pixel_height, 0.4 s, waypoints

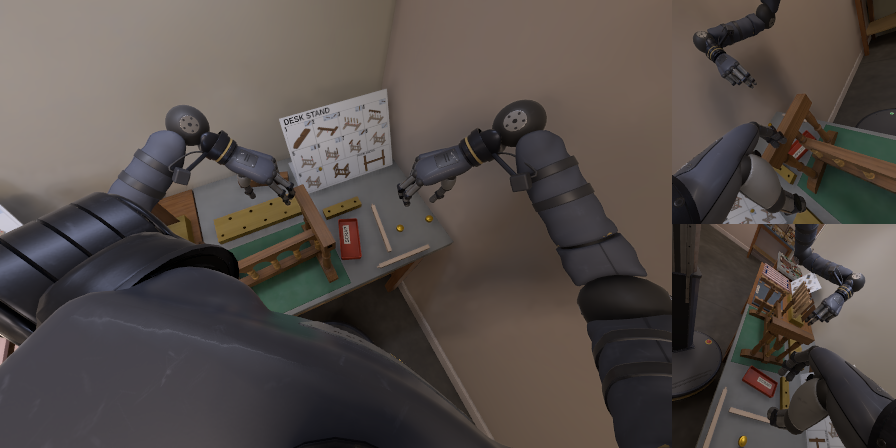R 196 475 319, -3 100 0, -100 -3 -6, 47, tips 15 16 124, 23 78 125, 6 78 125, -10 40 66, -21 39 59. L -167 511 350, 8 100 -2, -98 9 17, 82, tips 15 1 125, 24 -96 126, 6 -97 125, -10 -41 66, -21 -39 59. Base. Head 27 62. Camera 801, 0 88 47, 100 0 0

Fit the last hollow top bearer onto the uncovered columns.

R419198326500500500499t501500500i500500500m500500500r500500500l500500499 L266190274495472496468t500486500i500517500m500519500r500500500l500500500 B500500500
